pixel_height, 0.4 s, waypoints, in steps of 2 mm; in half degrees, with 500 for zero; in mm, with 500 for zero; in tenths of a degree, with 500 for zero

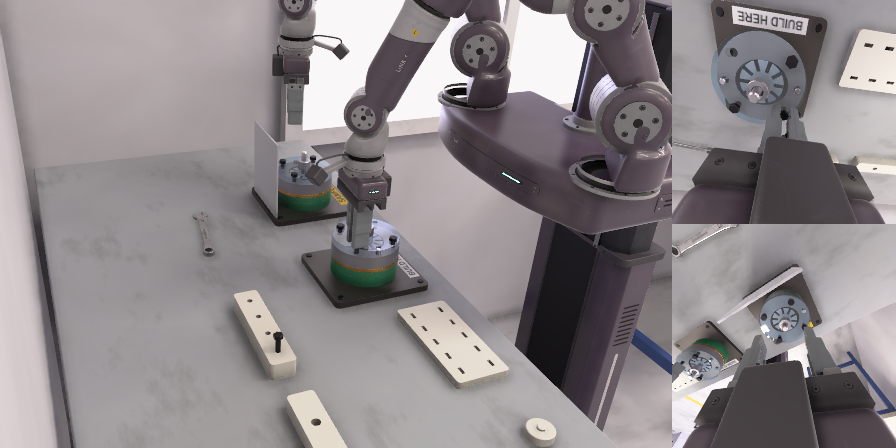R -57 474 1345, 0 100 0, -8 0 100, 56. L 69 575 1025, 0 100 0, 35 0 -94, 12. Base. Camera 1527, 3 47 88, 100 -6 0

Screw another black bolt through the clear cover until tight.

R294112527 L357237476501537500515 B500500500
